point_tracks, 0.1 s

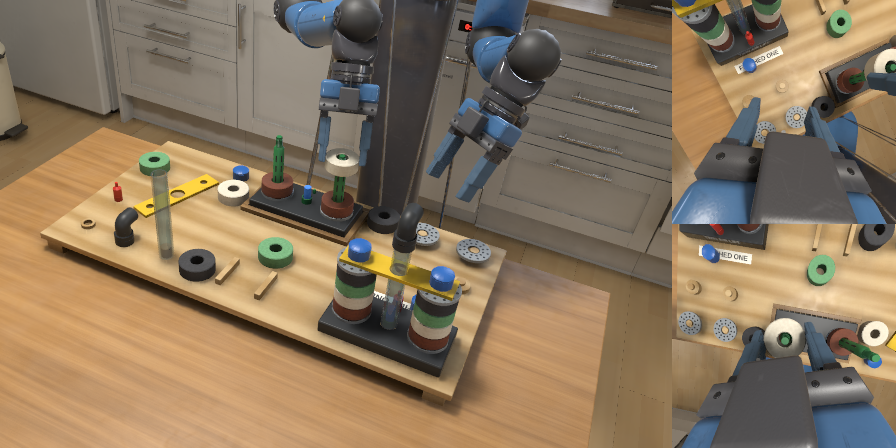R 11 -114 1094, -11 97 21, -99 -11 0, 57. L 181 -68 1026, -50 82 29, -52 -55 65, 65. Base. Camera 741, 8 -79 -60
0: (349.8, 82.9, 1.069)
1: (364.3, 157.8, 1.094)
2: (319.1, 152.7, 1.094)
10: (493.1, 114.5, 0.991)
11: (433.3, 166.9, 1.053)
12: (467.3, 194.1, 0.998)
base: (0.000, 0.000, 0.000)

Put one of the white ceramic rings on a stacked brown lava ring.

0: (348.1, 101.7, 1.091)
1: (360.2, 174.5, 1.116)
2: (320.4, 170.0, 1.116)
10: (493.1, 114.2, 0.991)
11: (433.2, 166.6, 1.053)
12: (467.2, 193.8, 0.998)
